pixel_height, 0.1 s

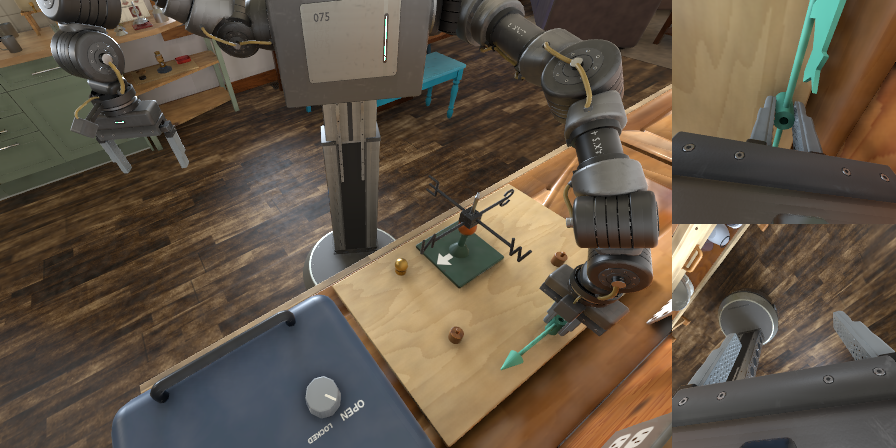R -400 376 536, 0 100 0, -100 0 -5, 110. L 387 625 281, 0 100 0, 52 -1 -85, 20. Camera 679, -5 74 67, 100 7 0

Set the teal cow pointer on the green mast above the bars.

R153162302500500500500 L568309103500500500480
